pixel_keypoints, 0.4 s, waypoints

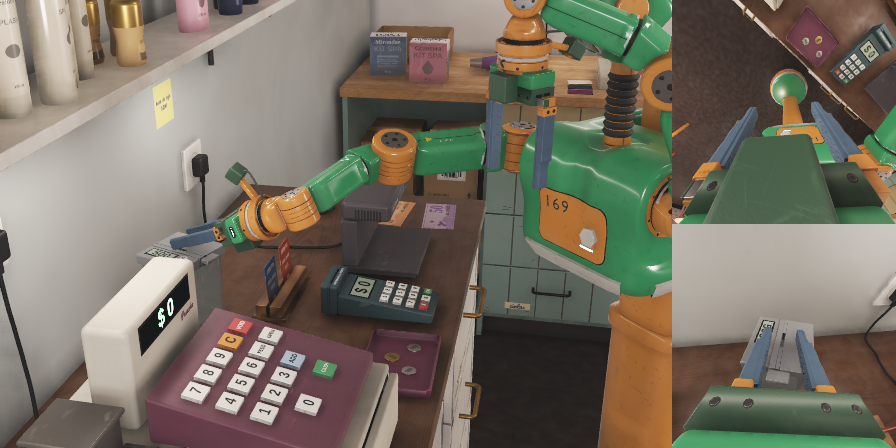R -244 22 1407, -83 19 53, 44 -37 82, 35. L 239 -73 1147, 2 92 40, -52 -33 79, 80. Camera 728, -2 -92 -40

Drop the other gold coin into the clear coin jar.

R419478486355520488373500488 L683285500653402500704433500
